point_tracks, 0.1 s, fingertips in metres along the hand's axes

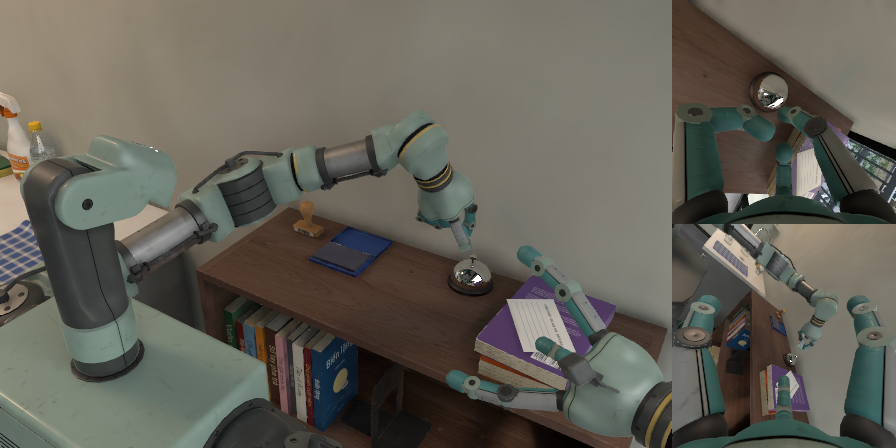R 184 109 646, -58 -34 74, 75 -58 32, 142, tips 0 -82 147, 71 41 147, -71 41 147. L 225 16 1093, 44 59 68, 73 -68 11, 10, tips 0 0 147, 16 -10 109, -17 -10 109. Camera 689, -2 -86 -51
0: (618.9, 390.5, 0.557)
1: (459.0, 379.6, 0.620)
2: (562.0, 280.6, 0.672)
3 thumb: (0.000, -0.082, 0.147)
4 index: (0.071, 0.041, 0.147)
5 middle: (-0.071, 0.041, 0.147)
10: (441.2, 189.3, 1.011)
11: (469.6, 226.2, 1.094)
12: (457.6, 237.6, 1.091)
13 thumb: (0.000, 0.000, 0.147)
14 index: (0.016, -0.010, 0.109)
15 middle: (-0.017, -0.010, 0.109)

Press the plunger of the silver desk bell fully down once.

0: (619.2, 390.5, 0.557)
1: (459.3, 379.6, 0.620)
2: (562.3, 280.6, 0.672)
10: (451.1, 200.2, 1.033)
11: (478.2, 235.5, 1.116)
12: (466.4, 246.8, 1.113)
15 middle: (-0.017, -0.010, 0.108)
